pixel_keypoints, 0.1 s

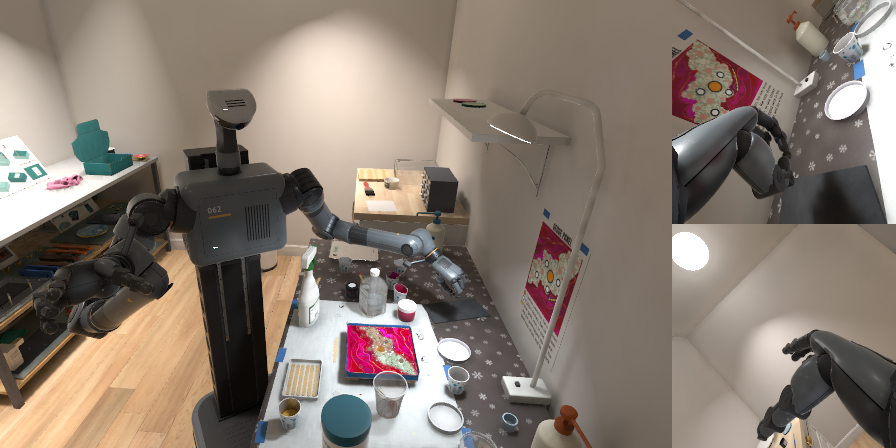R -333 101 554, 73 24 -64, -67 4 -74, 96, tips 17 -13 122, 29 106 123, 6 107 125, -18 107 121. L 406 243 1337, 36 85 38, -57 -12 81, 0, tips 17 -33 108, 25 -55 109, 6 -44 69, -13 -41 62. Base. Camera 881, 2 -91 -42

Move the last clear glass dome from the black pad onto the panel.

R242565500 L600566482610609476612610481t501497499i500503499m500500500r500500500 B500500500
